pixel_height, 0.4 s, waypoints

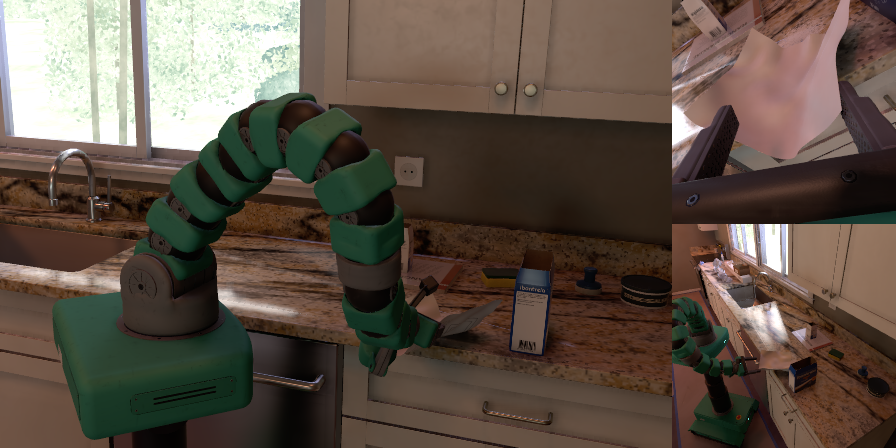R 169 525 1292, 35 30 89, 86 27 -43, 80. Camera 619, 1 26 97, 100 -3 0

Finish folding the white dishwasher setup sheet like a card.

R423307114506521552500
